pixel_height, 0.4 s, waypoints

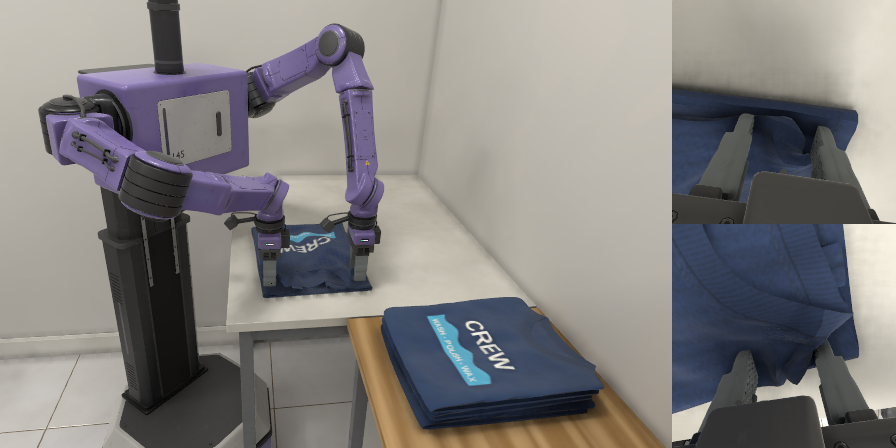R -125 611 971, -1 100 0, 14 0 -99, 50. L 88 611 1011, 0 100 0, 13 0 -99, 50. Base. Camera 638, 2 44 90, 100 -6 0

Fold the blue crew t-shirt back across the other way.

R269272025500500500482 L356267025500500500480 B500500500
